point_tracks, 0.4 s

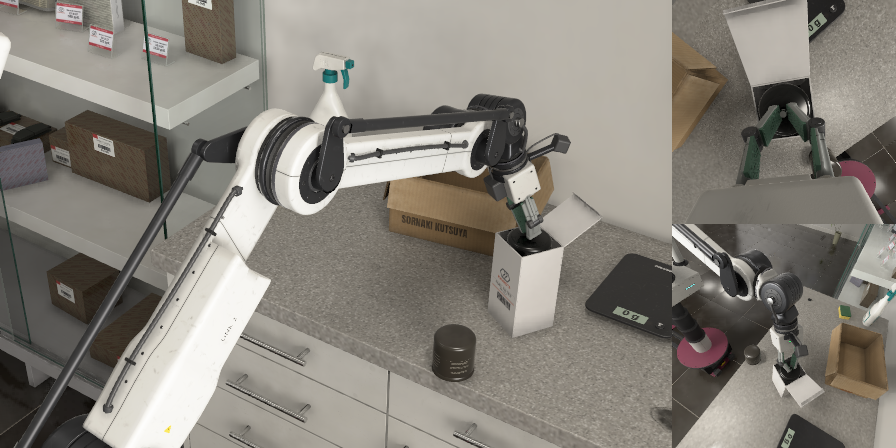R 336 8 1923, 33 71 63, 41 50 -77, 10. Camera 1247, 0 -84 -54
0: (512.9, 176.9, 1.848)
1: (523.9, 223.3, 1.934)
2: (533.2, 231.8, 1.912)

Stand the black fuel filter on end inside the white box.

0: (511.0, 197.3, 1.870)
1: (523.3, 243.8, 1.953)
2: (529.5, 249.7, 1.937)
